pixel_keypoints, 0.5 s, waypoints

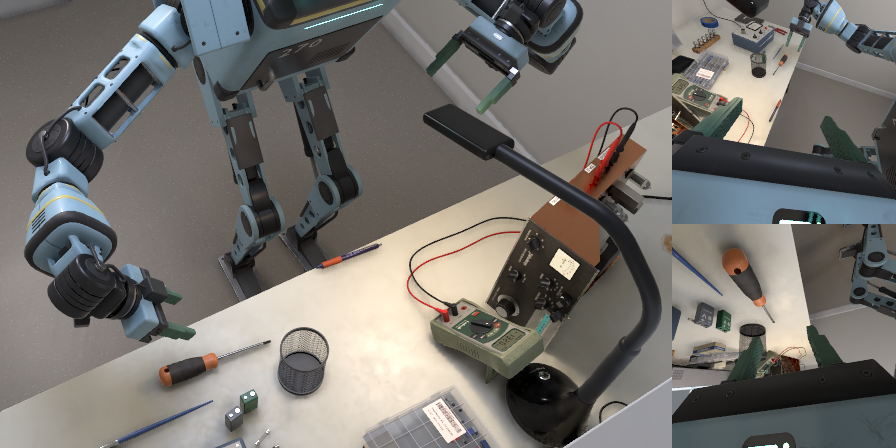R -256 150 1275, 51 30 81, -41 -74 53, 62. L 213 -240 1363, -69 72 -1, -66 -63 42, 110. Camera 1259, 10 -59 -80

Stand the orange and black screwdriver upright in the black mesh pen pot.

R290667496347720501330659499 L666222500
